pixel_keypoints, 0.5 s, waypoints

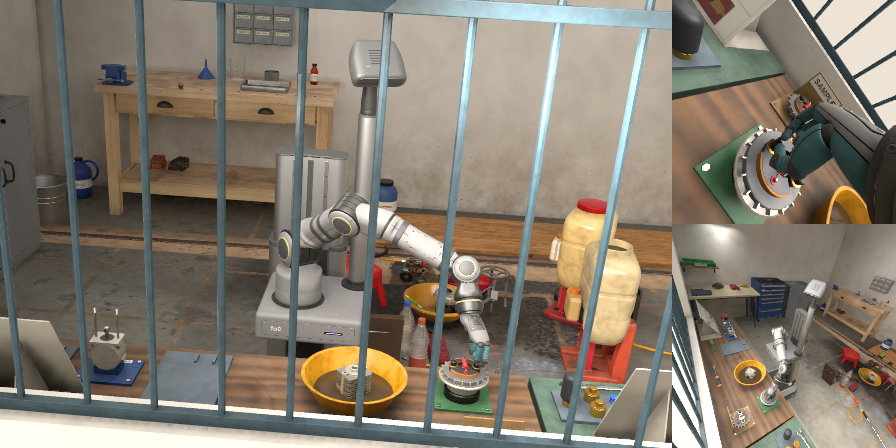R 326 324 1749, -5 93 36, 17 36 -92, 1, tips 14 29 91, 15 49 91, 6 36 56. Base. Camera 1796, 5 -93 -35

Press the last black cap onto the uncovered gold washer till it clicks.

R625587503625657500631666487t499485500i498514501m499500506 B500500500
